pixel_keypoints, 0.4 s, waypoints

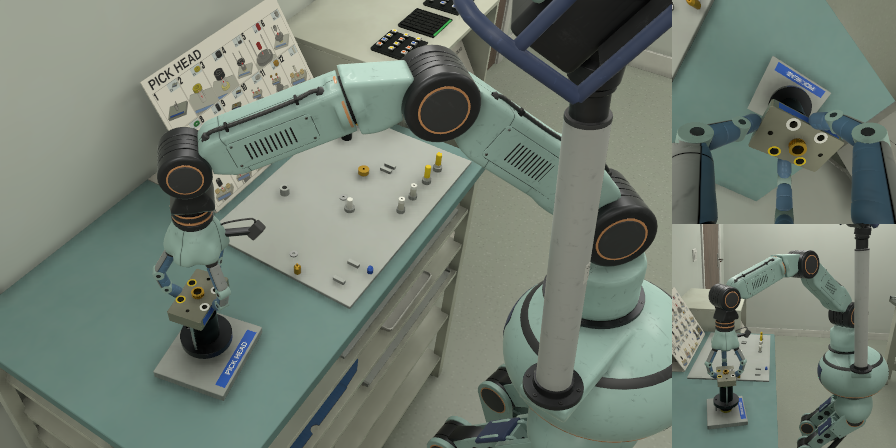R -209 101 1149, -2 73 68, -35 63 -69, 61, tips 0 -37 143, 34 20 143, -34 20 143. Base. Camera 1041, 1 -71 -70

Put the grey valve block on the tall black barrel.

R359514502378574498357617507t500510497i479493493m521492493 B500500500
